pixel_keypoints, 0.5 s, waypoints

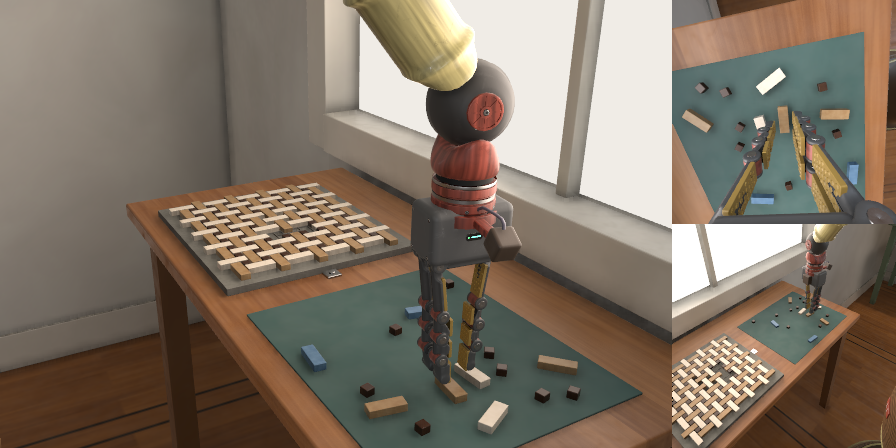R 127 142 769, 0 93 38, -94 13 -32, 24. Camera 469, 0 -93 -38

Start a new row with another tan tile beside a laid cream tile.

R622558502633700502598714500
